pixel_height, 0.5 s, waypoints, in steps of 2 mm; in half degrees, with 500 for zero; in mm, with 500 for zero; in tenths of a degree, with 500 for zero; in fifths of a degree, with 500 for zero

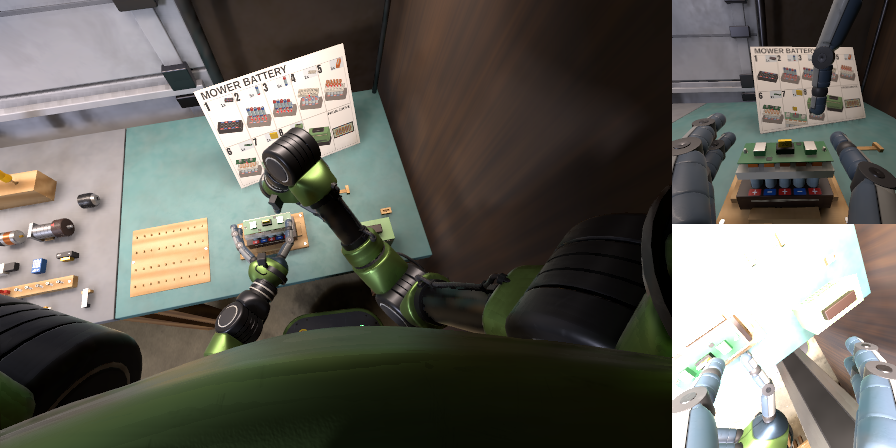R -78 666 294, 27 96 -8, 92 -28 -27, 126, tips 0 -75 145, 12 74 147, -12 74 147. L -179 714 272, -20 12 97, 98 11 18, 110, tips 0 61 148, 12 -70 147, -12 -62 149. Base. Head -7 68. Camera 1721, 0 93 37, 100 0 0

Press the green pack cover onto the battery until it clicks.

R305211528500500500499t500500500 L263228504500500500507t500504497i500506499m500498497 B500500500 E500500
